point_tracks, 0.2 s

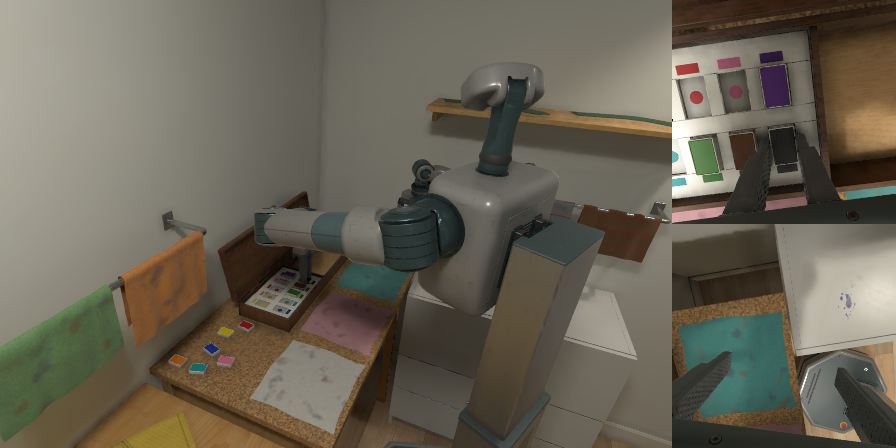R 306 37 1528, -5 89 44, 75 32 -57, 128. L -116 207 1490, -4 90 44, 39 -39 83, 29. Base. Camera 910, 4 -90 -44
0: (416.8, 204.4, 1.475)
1: (396.7, 226.1, 1.571)
2: (429.2, 238.8, 1.486)
10: (305.1, 249.8, 1.437)
11: (307.7, 273.5, 1.511)
12: (301.9, 280.1, 1.469)
base: (0.000, 0.000, 0.000)

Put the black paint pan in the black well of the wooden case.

10: (304.7, 249.8, 1.437)
11: (308.2, 272.6, 1.517)
12: (300.6, 281.1, 1.463)
